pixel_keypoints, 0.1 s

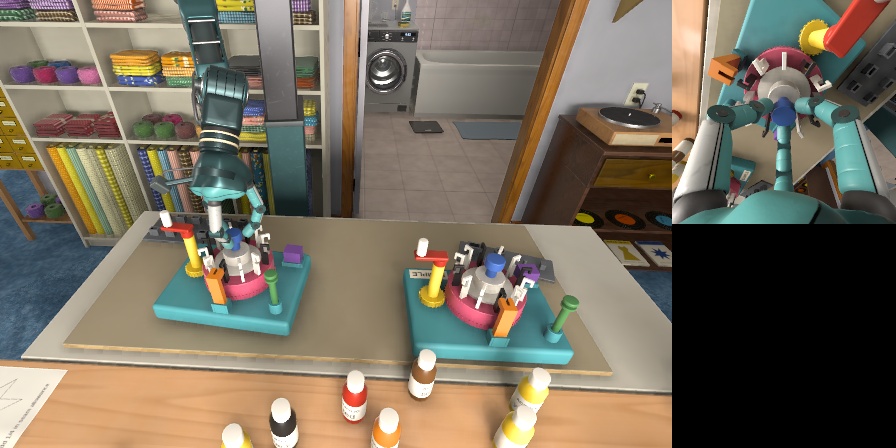R -186 16 657, -1 80 60, 13 -59 80, 31, tips 0 -23 153, 21 12 152, -21 12 152. Base. Camera 559, 0 -80 -59

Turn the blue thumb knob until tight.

R385424500396524504398501496t500501500i496498500m504498500 B500500500
